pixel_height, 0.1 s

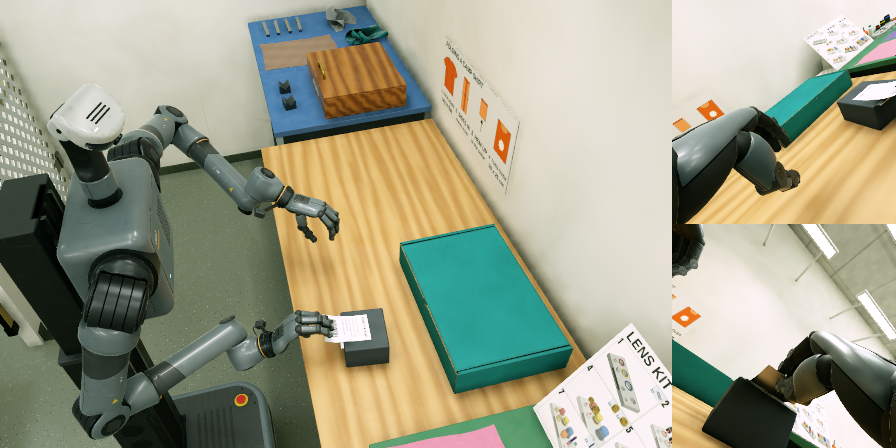R -91 1120 813, 96 27 10, 27 -96 2, 0, tips 16 42 122, 24 54 124, 6 55 125, -13 52 120. L -103 1071 1082, 31 93 -19, -93 34 14, 39, tips 17 -19 124, 26 -75 124, 6 -75 124, -15 -75 121. Base. Camera 1214, -4 69 72, 100 6 0

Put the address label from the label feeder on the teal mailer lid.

R326325097t502509496i499494498m500497498r500500500 L321235143500500500501t500500500i500500500m500501500r500500500 B500500500
